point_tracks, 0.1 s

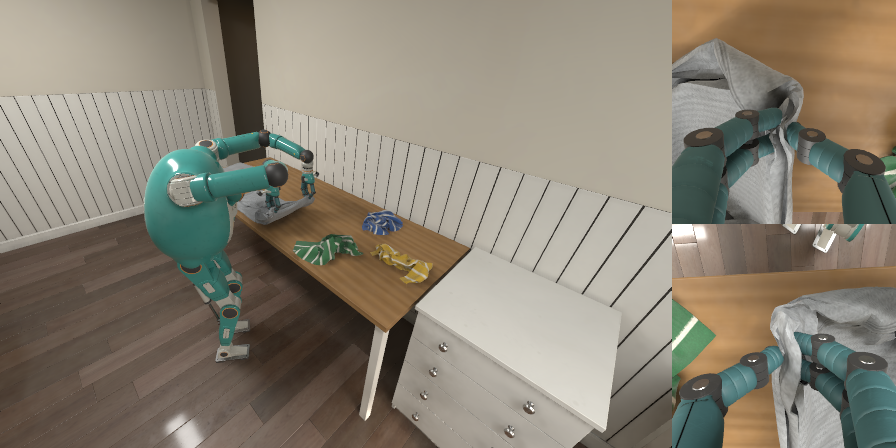R -321 -73 1465, -1 86 51, -71 -36 61, 1, tips 0 -9 143, 12 10 145, -12 9 145. L -156 -158 1614, -1 86 51, 71 36 -60, 0, tips 0 7 143, 12 -9 146, -12 -9 146. Base. Camera 1666, 5 -85 -52
0: (271.1, 187.9, 1.404)
1: (274.8, 209.7, 1.458)
2: (272.5, 208.4, 1.471)
3: (0.000, -0.009, 0.143)
4: (0.012, 0.010, 0.145)
5: (-0.012, 0.009, 0.145)
10: (307.0, 175.9, 1.553)
11: (309.1, 196.1, 1.608)
12: (306.8, 195.1, 1.620)
13: (0.000, 0.007, 0.143)
14: (0.012, -0.009, 0.146)
15: (-0.012, -0.009, 0.146)
base: (0.000, 0.000, 0.000)

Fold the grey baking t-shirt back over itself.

0: (273.3, 192.3, 1.404)
1: (276.7, 213.9, 1.460)
2: (274.5, 212.6, 1.472)
3: (0.000, 0.007, 0.135)
4: (0.012, -0.003, 0.139)
5: (-0.012, -0.004, 0.139)
10: (308.9, 180.0, 1.554)
11: (310.8, 200.0, 1.609)
12: (308.5, 198.9, 1.621)
13: (0.000, -0.009, 0.135)
14: (0.012, 0.005, 0.139)
15: (-0.012, 0.005, 0.139)
